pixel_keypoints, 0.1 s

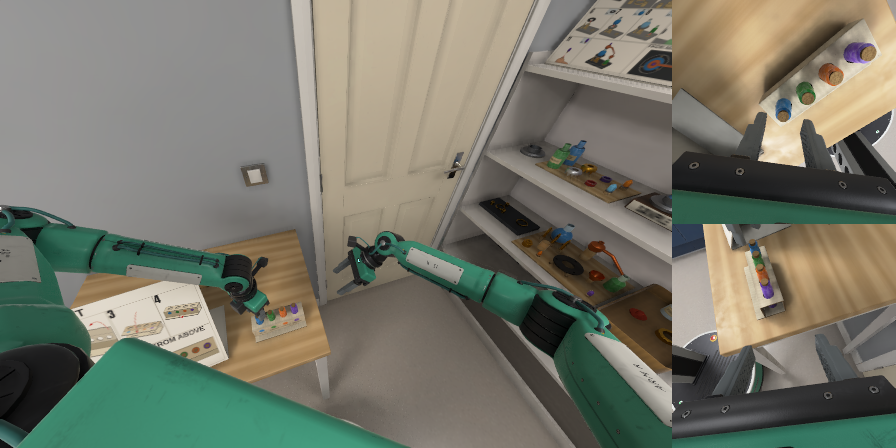R 11 182 746, -69 59 41, -16 -68 71, 70. L -246 270 709, -1 72 69, 85 36 -37, 40. Base. Camera 793, 0 -72 -69

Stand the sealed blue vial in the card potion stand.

L410582472428622475413608475 B500500500
